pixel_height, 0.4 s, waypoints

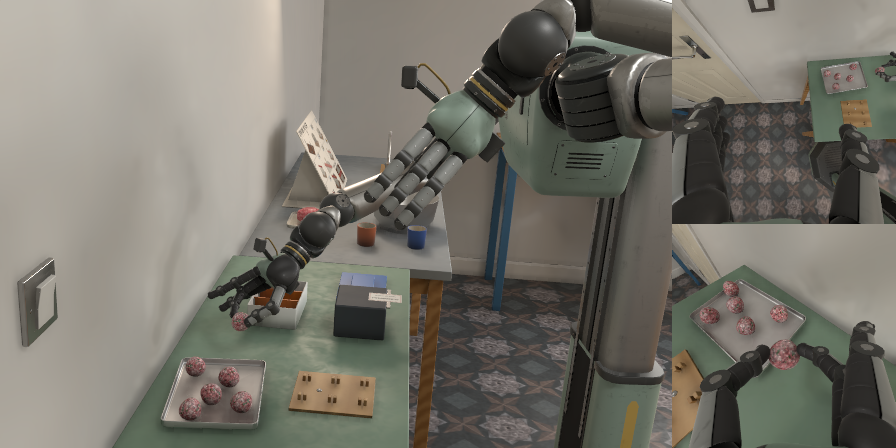R -150 658 1431, -59 60 -54, -68 -1 74, 30, tips 0 -25 145, 23 85 143, 0 22 146, -23 85 141. L 89 259 933, -60 80 3, 19 11 98, 126, tips 0 76 145, 23 -74 147, 0 -74 147, -23 -74 147. Base. Camera 754, 2 31 95, 100 -5 0

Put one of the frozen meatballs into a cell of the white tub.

R254293099501527499485t500511496i500505497m500482494r500493504 L397193495500500500500 B500500500
